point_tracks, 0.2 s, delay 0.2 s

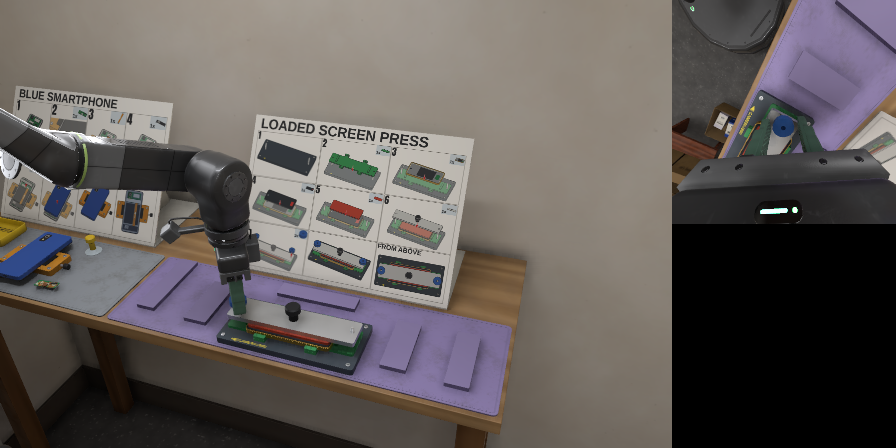R -166 126 993, 3 85 52, -26 -50 83, 38. Base. Camera 677, -3 -85 -52
0: (227.8, 237.7, 0.931)
1: (238.6, 308.1, 0.969)
2: (234.4, 287.4, 1.017)
base: (0.000, 0.000, 0.000)

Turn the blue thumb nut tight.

0: (228.6, 238.0, 0.931)
1: (239.3, 300.7, 0.986)
2: (234.3, 294.5, 1.001)
